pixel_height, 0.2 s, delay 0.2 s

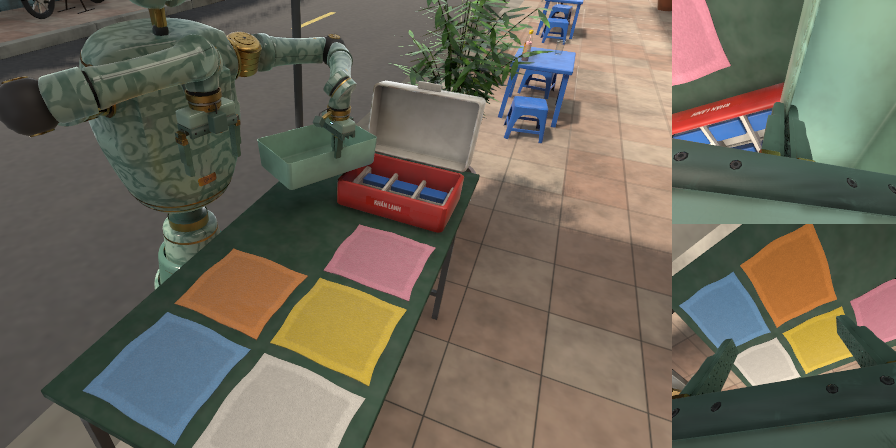R -252 462 864, 0 100 0, 65 0 76, 110. L 14 640 1252, -3 100 4, -57 -5 82, 2. Base. Camera 854, 1 59 81, 100 -2 0

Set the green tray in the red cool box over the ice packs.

R213159392 L342157216501524500498 B500500500
